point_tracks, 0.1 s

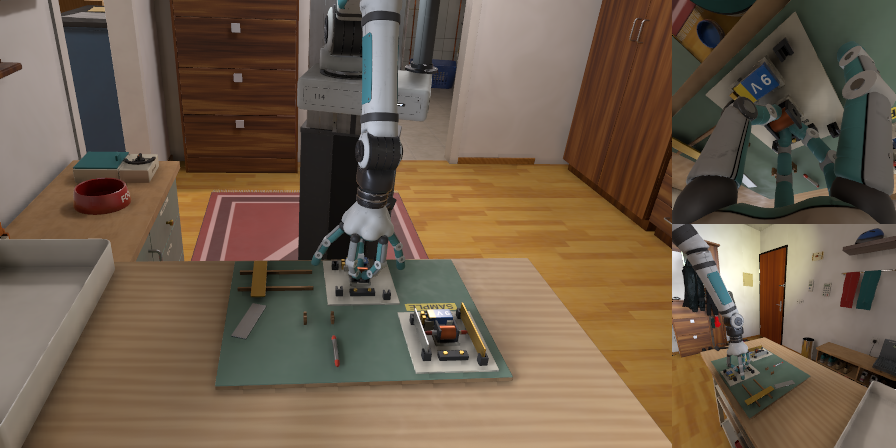R 50 93 1079, -11 90 43, 9 44 -90, 16, tips 0 -18 145, 89 -29 145, 8 13 144, -8 13 145, -89 -29 145. Base. Camera 618, 4 -89 -46
0: (368.0, 215.4, 1.028)
1: (358.5, 264.3, 1.095)
2: (360.9, 273.4, 1.063)
3: (0.000, -0.018, 0.145)
4: (0.089, -0.029, 0.145)
5: (0.008, 0.013, 0.144)
6: (-0.008, 0.013, 0.145)
7: (-0.089, -0.029, 0.145)
base: (0.000, 0.000, 0.000)

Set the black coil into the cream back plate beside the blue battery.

0: (364.0, 219.3, 1.021)
1: (358.2, 268.1, 1.088)
2: (359.6, 274.1, 1.069)
3: (0.000, 0.006, 0.129)
5: (0.016, -0.005, 0.138)
6: (-0.017, -0.004, 0.139)
7: (-0.090, -0.029, 0.145)
